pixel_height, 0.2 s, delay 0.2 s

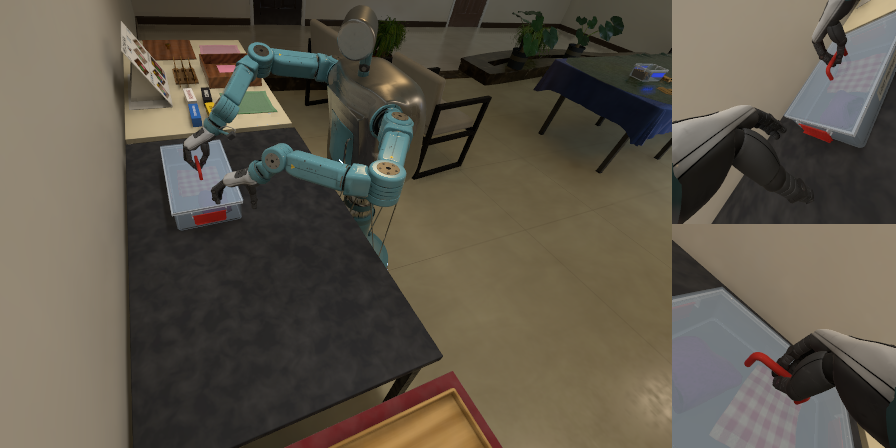R -396 738 995, -4 100 -7, -91 -6 -40, 0, tips 15 43 122, 24 53 123, 5 51 122. L -214 687 768, -11 99 1, 99 11 -3, 88, tips 15 4 125, 24 -99 125, 6 -98 125. Base. Camera 850, 8 69 72, 99 -12 0

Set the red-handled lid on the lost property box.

R198165112500500500500t500498500i500502500m500501500 L236200166506493498501t500500499i500500500m500500500 B500500500
